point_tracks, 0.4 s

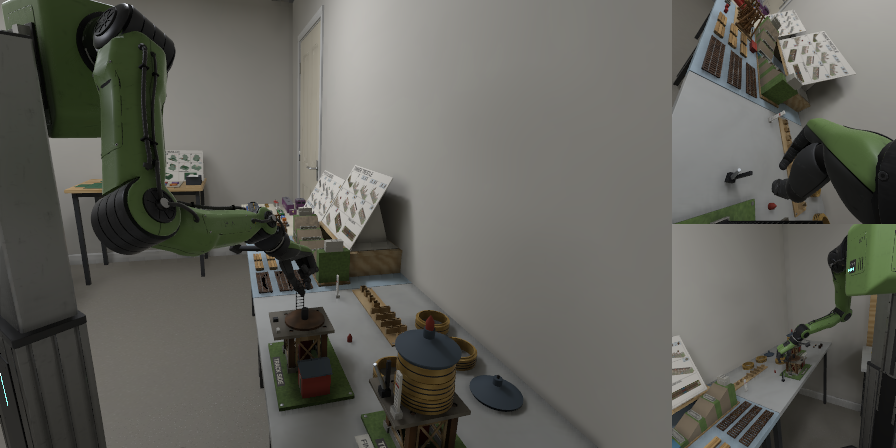R -78 158 917, 33 93 15, 39 -28 87, 7, tips 15 30 125, 16 62 126, 6 43 74, -10 40 66. Base. Camera 524, 3 -97 -26
0: (286.8, 242.1, 0.899)
1: (301.0, 288.8, 0.905)
2: (306.2, 284.1, 0.929)
3: (0.015, 0.030, 0.125)
4: (0.016, 0.062, 0.126)
5: (0.006, 0.043, 0.074)
6: (-0.010, 0.040, 0.066)
base: (0.000, 0.000, 0.000)

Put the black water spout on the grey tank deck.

0: (277.4, 257.5, 0.907)
1: (301.5, 299.1, 0.918)
2: (303.9, 293.8, 0.944)
4: (0.015, 0.063, 0.126)
6: (-0.010, 0.040, 0.065)
